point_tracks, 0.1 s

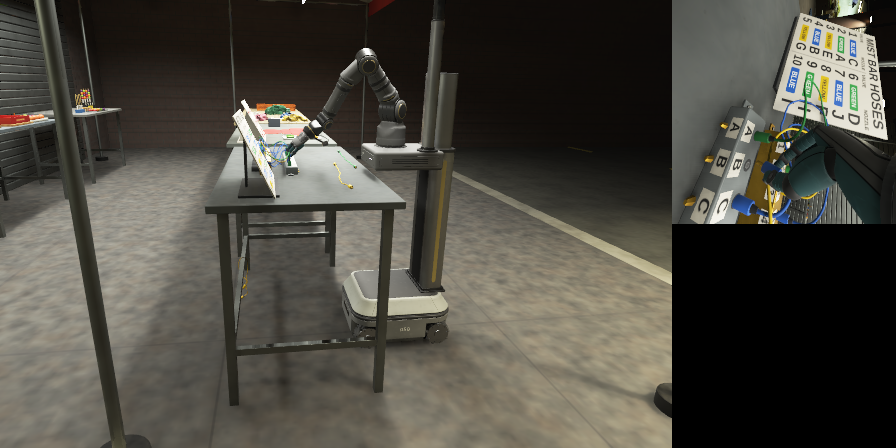R -210 -314 1948, -58 58 57, -54 24 -80, 2, tips 20 29 104, 16 49 106, 6 38 53. Base. Camera 1203, 2 -95 -31
0: (302.7, 134.6, 1.879)
1: (289.9, 153.0, 1.957)
2: (286.8, 153.5, 1.939)
3: (0.020, 0.029, 0.104)
4: (0.016, 0.049, 0.106)
5: (0.006, 0.038, 0.053)
base: (0.000, 0.000, 0.000)

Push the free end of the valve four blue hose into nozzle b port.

0: (302.7, 136.0, 1.881)
1: (289.8, 154.2, 1.958)
2: (287.0, 154.7, 1.942)
3: (0.016, 0.038, 0.102)
4: (0.014, 0.040, 0.103)
5: (0.006, 0.038, 0.054)
